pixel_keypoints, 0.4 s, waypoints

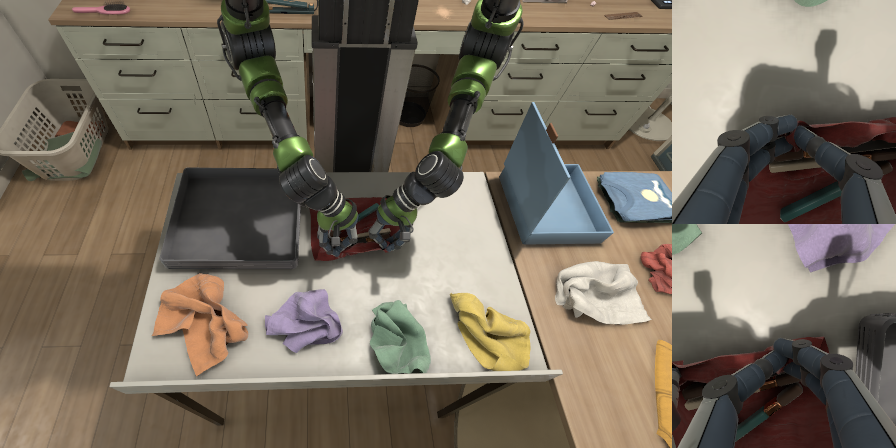R 0 59 934, -3 67 74, -100 1 -5, 0, tips 0 -5 145, 12 -1 146, -12 5 147. L 135 48 949, -3 67 74, -100 1 -5, 0, tips 0 16 144, 12 4 145, -12 3 145. Base. Camera 868, 3 -55 -83

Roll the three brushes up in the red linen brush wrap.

R502513495503553505495553505t500517491i500488494m500485493 L560506497549546507557545507t500487495i500508496m500509496 B500500500
